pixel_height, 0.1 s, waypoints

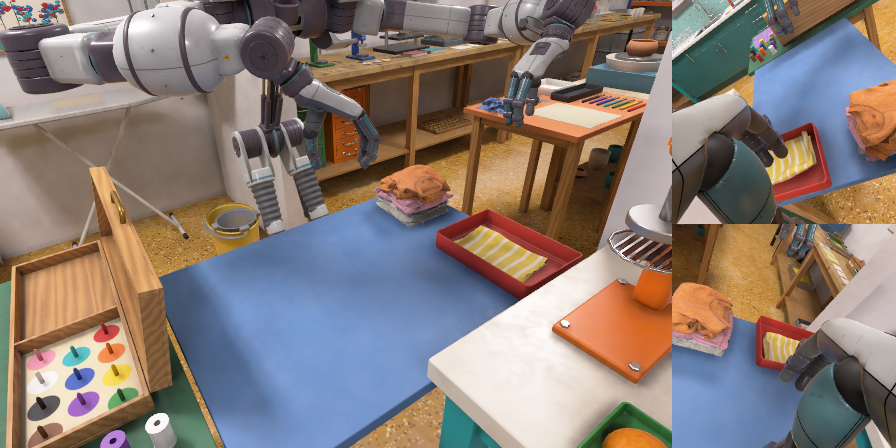R -7 320 791, 0 100 0, 99 0 15, 75, tips 21 11 153, 30 106 155, 5 106 154. L 441 308 1006, 2 100 -1, 69 0 72, 75, tips 21 -10 153, 30 -106 155, 6 -106 154. Base. Camera 585, -2 51 86, 100 5 0

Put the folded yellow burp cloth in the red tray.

R320158268500497500508t500497500i500503500m500503500 L516108280501499501508t500504500i500497500m500497500 B499500500
